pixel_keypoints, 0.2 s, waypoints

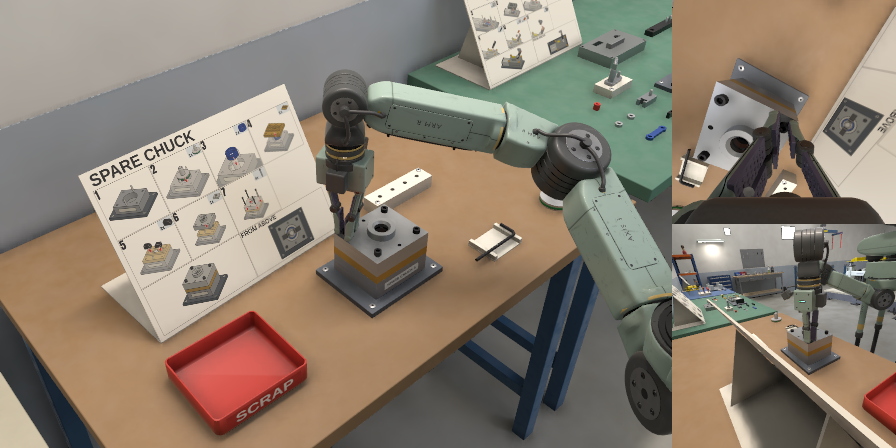R 16 1 1217, 1 78 63, -93 -22 29, 10. Base. Camera 880, -1 -78 -63

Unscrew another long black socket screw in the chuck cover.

R509414499514498503502501494 B500500500
